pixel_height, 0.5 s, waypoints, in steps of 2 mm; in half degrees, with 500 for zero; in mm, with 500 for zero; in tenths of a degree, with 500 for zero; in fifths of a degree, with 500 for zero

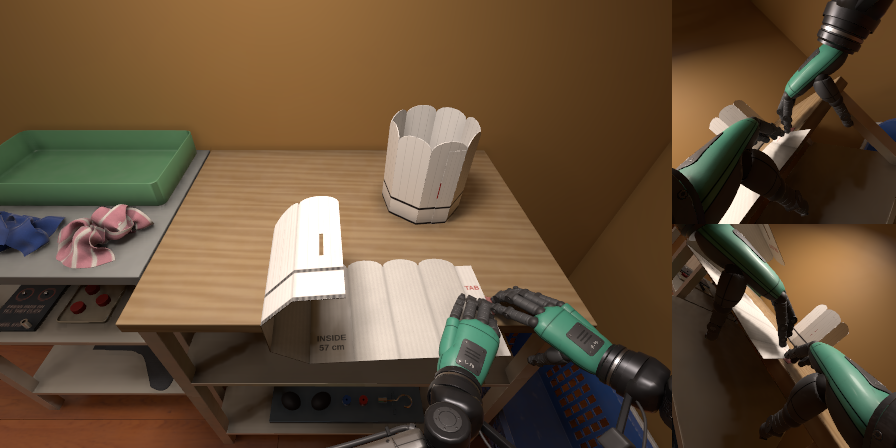R 316 537 307, -23 82 52, -56 -55 62, 96, tips 15 -12 123, 21 106 124, 4 106 126, -13 107 122, -28 105 102. L 227 526 285, 20 79 58, -48 60 -64, 96, tips 15 12 123, 21 -102 126, 5 -105 125, -13 -107 121, -28 -104 102. Base. Head 0 36. Camera 1318, 0 67 74, 100 0 0

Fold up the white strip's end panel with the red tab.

R527323403500500500500i500500500m500500500r500500500l500500500 L452335401499500486500t499500500i500496499m500499500
